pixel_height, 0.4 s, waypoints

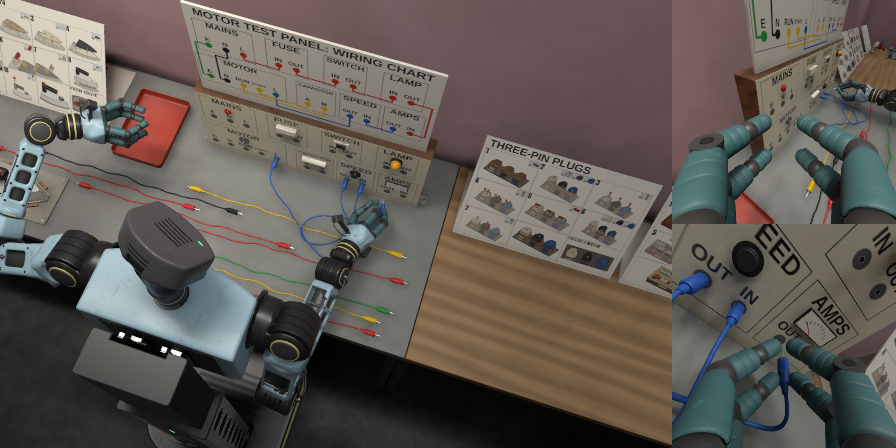R 142 1617 724, 51 17 84, 64 -73 -24, 3, tips 18 -10 131, 19 10 131, -19 12 132, -19 -12 132. L -430 1413 854, 92 29 28, 29 0 -96, 22, tips 19 19 131, 19 -19 131, -19 -20 131, -19 19 131. Base. Camera 1682, 2 92 39, 100 -2 0

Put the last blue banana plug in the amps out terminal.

R376208061500501500500i500500500m500479490r500520491 L140121270501499500501t500500500i500500500m500500500r500500500 B500500500
